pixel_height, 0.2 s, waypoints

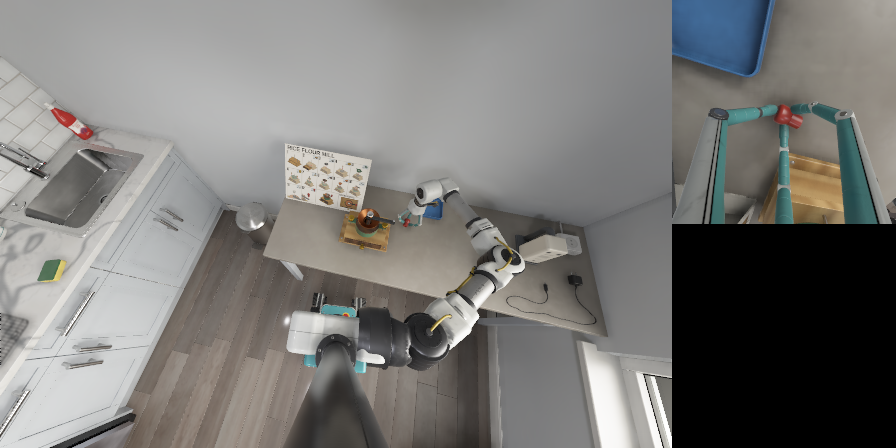R 365 1061 489, -1 100 0, -44 -1 -90, 23, tips 0 -18 198, 16 9 198, -16 9 199. Base. Camera 1080, 0 91 41, 100 1 0

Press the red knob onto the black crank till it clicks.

R406220019500499500485t500515495i481490492m519490492 B500500500
